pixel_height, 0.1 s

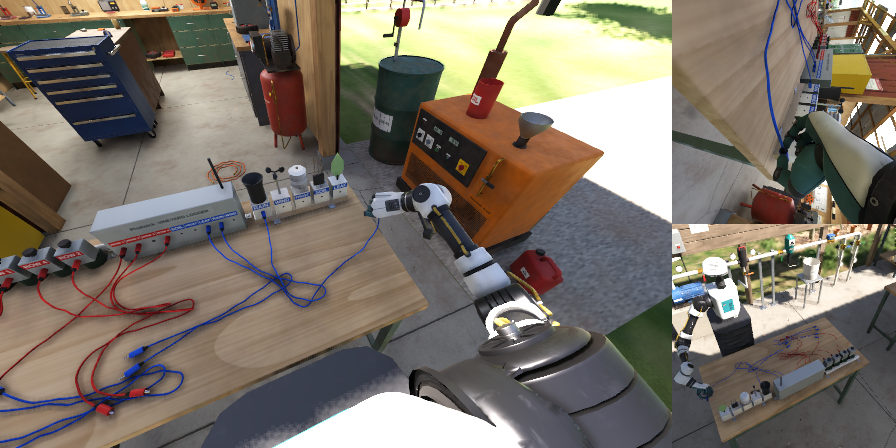R 133 572 569, -21 67 72, -96 0 -28, 3, tips 18 34 106, 19 58 108, 7 45 63, -10 43 56, -22 42 51. Base. Head -22 48. Camera 635, 0 75 66, 100 0 0

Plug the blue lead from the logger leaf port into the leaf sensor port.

R360203063500491500497t500507497i501492495m500500500r500500500l501500500 B500500500
